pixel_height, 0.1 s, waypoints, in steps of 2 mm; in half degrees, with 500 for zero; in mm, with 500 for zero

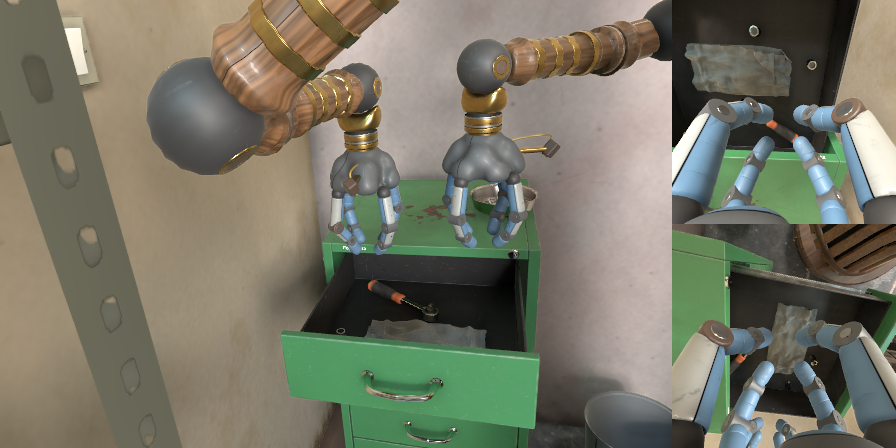R 225 369 809, 1 100 0, -78 1 -63, 45, tips 0 -32 179, 32 0 179, 0 32 179, -32 0 179. L 26 389 861, 0 100 0, -85 0 -53, 41, tips 0 29 179, 31 0 179, 0 -31 179, -31 0 179. Camera 1297, -4 38 93, 100 10 0

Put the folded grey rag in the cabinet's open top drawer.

R481231464500500501501t500499500i501500501m500500500r500500500 L375268427500486500476t500490500i486500500m500514500r514500500
